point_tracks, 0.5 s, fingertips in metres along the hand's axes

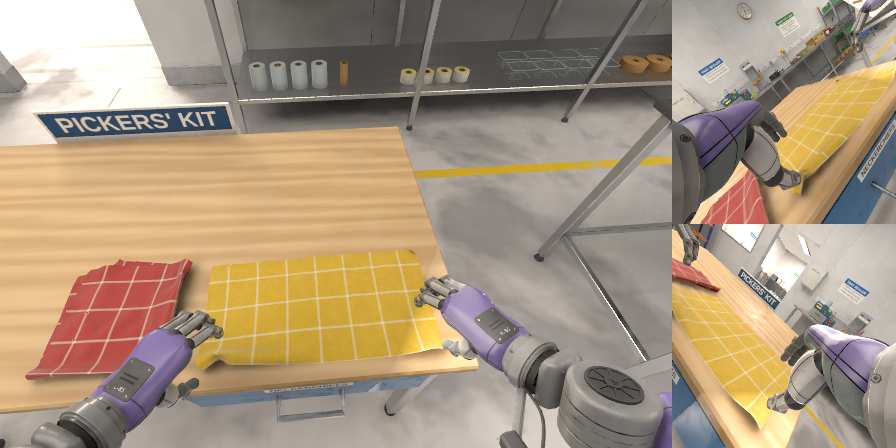R 156 153 494, -16 31 94, -47 -86 20, 60, tips 15 10 125, 21 84 126, 4 84 125, -12 84 122. L -195 196 463, 12 28 95, -33 91 -23, 59, tips 15 -10 124, 21 -84 125, 4 -84 125, -12 -85 122. Base. Head -5 52. Camera 1382, 0 -62 -79
0: (480.9, 319.3, 0.382)
1: (449.2, 345.4, 0.486)
2: (421.7, 298.3, 0.502)
3 thumb: (0.015, 0.010, 0.125)
4 index: (0.021, 0.084, 0.126)
5 middle: (0.004, 0.084, 0.125)
6 ring: (-0.012, 0.084, 0.122)
10: (144.2, 370.2, 0.349)
11: (189.5, 385.0, 0.454)
12: (212.9, 330.0, 0.472)
13 thumb: (0.015, -0.010, 0.124)
14 index: (0.021, -0.084, 0.125)
15 middle: (0.004, -0.084, 0.125)
16 ring: (-0.012, -0.085, 0.122)
base: (0.000, 0.000, 0.000)
head: (-0.086, 0.908)

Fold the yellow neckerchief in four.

0: (434.4, 262.8, 0.416)
1: (422.3, 304.8, 0.513)
2: (384.4, 271.4, 0.530)
3 thumb: (0.015, 0.009, 0.125)
5 middle: (0.004, 0.085, 0.125)
10: (180.6, 337.7, 0.357)
11: (208.1, 369.0, 0.455)
12: (246.2, 323.4, 0.475)
16 ring: (-0.012, -0.084, 0.122)
head: (-0.089, 0.906)
